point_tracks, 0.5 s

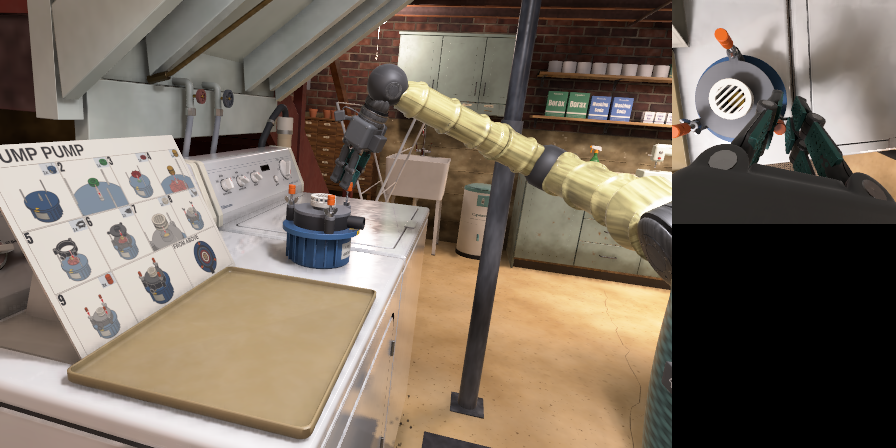R 20 -109 1092, -39 81 43, 57 -16 81, 15. Camera 342, 7 -97 -24
0: (365.0, 130.7, 1.040)
1: (339.5, 177.2, 1.078)
2: (347.8, 176.1, 1.106)

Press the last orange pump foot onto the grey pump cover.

0: (365.0, 130.2, 1.041)
1: (340.8, 176.6, 1.082)
2: (347.1, 175.8, 1.104)
